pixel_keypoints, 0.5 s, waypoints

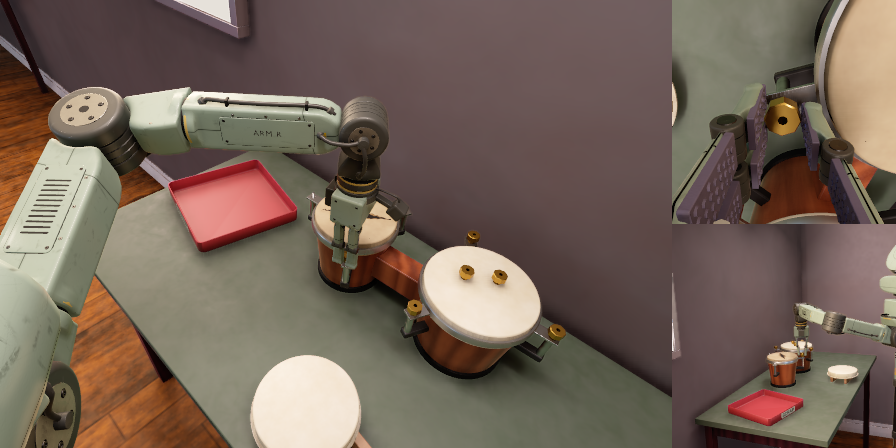R 24 48 717, -6 74 67, 41 -60 69, 23. Base. Camera 697, 7 -73 -68

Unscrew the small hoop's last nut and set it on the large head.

R519459496510547498515526494 B500500500
